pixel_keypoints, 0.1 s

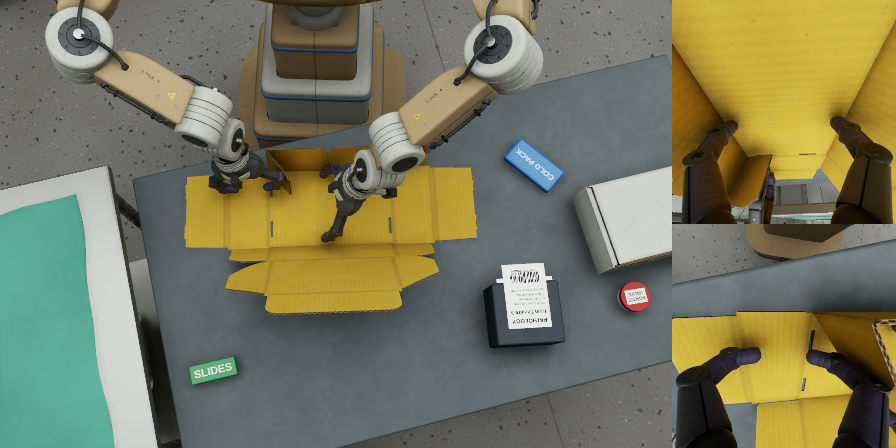R -162 -66 1319, 12 33 94, 99 -5 -10, 47, tips 0 -32 130, 0 31 131. L -20 -36 1309, -38 23 90, 3 97 -24, 109, tips 0 63 145, 0 -63 146. Base. Camera 1280, 0 -24 -97

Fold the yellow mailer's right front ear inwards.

R417396506414437505448434505t500500500i500501501 L514446508491514509489430506t500499501i500508502 B500500500
